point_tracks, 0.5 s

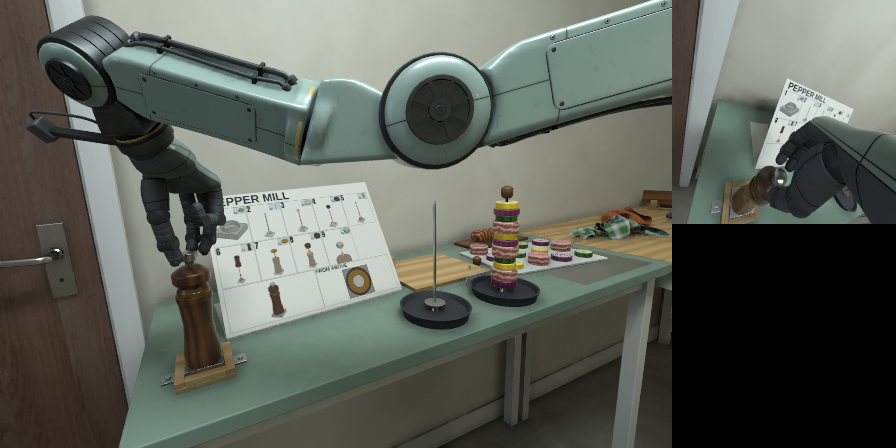R -228 37 499, 6 98 19, 19 -20 96, 34, tips 20 29 149, 31 83 150, 8 83 150, -13 48 80. Base. Camera 325, -6 -98 -19
0: (173.9, 167.8, 0.476)
1: (174.2, 252.1, 0.473)
2: (196.5, 242.6, 0.525)
3: (0.020, 0.029, 0.149)
4: (0.031, 0.083, 0.150)
5: (0.008, 0.083, 0.150)
6: (-0.013, 0.048, 0.080)
base: (0.000, 0.000, 0.000)

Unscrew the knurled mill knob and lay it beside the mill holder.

0: (174.7, 169.3, 0.478)
1: (175.4, 253.3, 0.475)
2: (196.9, 244.0, 0.526)
3: (0.020, 0.031, 0.149)
4: (0.031, 0.081, 0.150)
5: (0.008, 0.081, 0.150)
6: (-0.013, 0.048, 0.079)
